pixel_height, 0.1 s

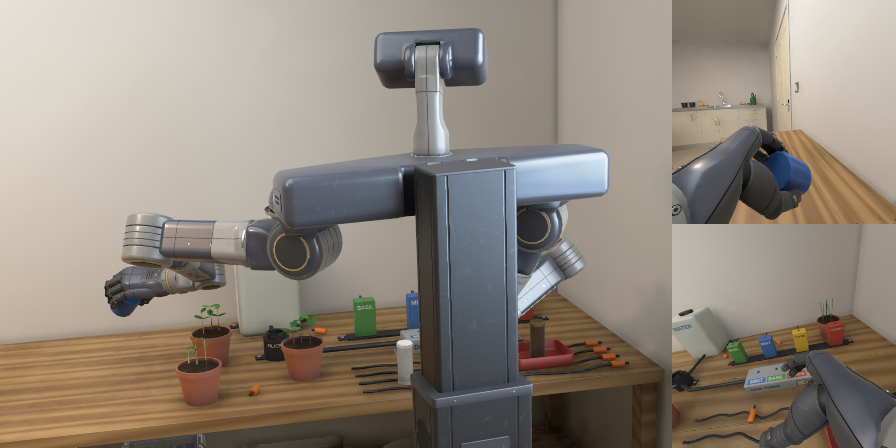R 280 610 1934, -75 65 12, 17 1 99, 87, tips 15 -4 124, 24 98 125, 6 98 125, -10 41 65, -21 39 59. L -489 581 2006, -50 66 56, 86 45 23, 47, tips 15 -17 124, 21 -78 125, 4 -79 125, -13 -71 121, -28 -73 109. Base. Camera 754, -1 21 98, 100 5 0

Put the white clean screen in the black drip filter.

R461306139501483501501t500499500i500500500m500500500r500499500l500500499 L127296173500500500485t503465490i499519496m501515496l500500500 B500500500
